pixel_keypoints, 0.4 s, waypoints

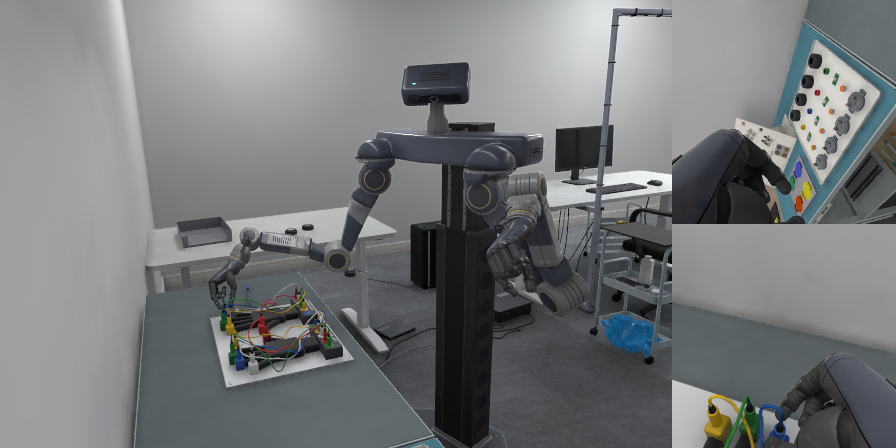R -349 253 1532, 21 94 -28, -94 12 -31, 7, tips 15 31 124, 15 62 126, 6 43 73, -10 41 63, -21 39 59. L 363 125 958, 26 88 -39, 93 -13 34, 11, tips 15 -28 124, 15 -66 126, 6 -43 74, -10 -40 66, -22 -39 60. Base. Camera 1451, -4 -97 -25

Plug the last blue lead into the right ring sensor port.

R383562497392616498386617500t500501500i500500500m500500501r500500503l500500501 L659513500690592501675596499t500499500i500500500m500500500r500500500l501500499 B500500500
